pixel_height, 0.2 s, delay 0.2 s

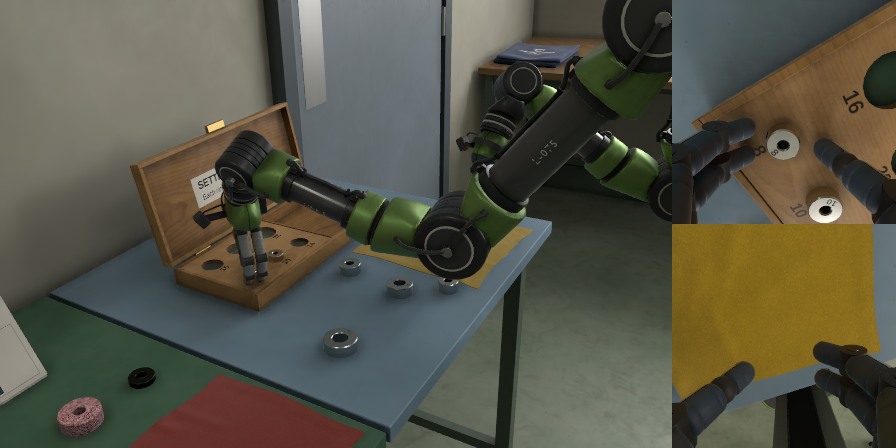R 267 542 1181, 0 100 0, 75 0 66, 44, tips 0 -31 145, 12 30 147, -12 31 147. L -186 573 1045, 0 100 0, -37 0 93, 44, tips 0 31 145, 12 -30 147, -12 -29 147. Base. Camera 625, -2 43 90, 100 6 0

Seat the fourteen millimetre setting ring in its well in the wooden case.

R488207083500500500499t500501500i500500500m500500500 L251259066500500500503t500501501i500498500m500499500 B500500500
